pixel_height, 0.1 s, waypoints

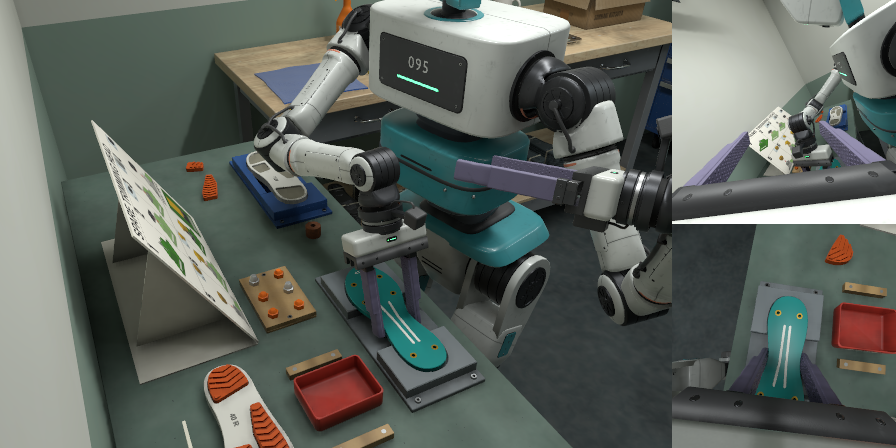R 92 674 720, 15 95 -29, -90 0 -44, 57. L 187 364 674, -84 7 54, 53 36 77, 128. Base. Camera 702, -1 55 83, 100 1 0

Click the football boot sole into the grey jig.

R395327014500499500489 L483167338500500500500 B500500500
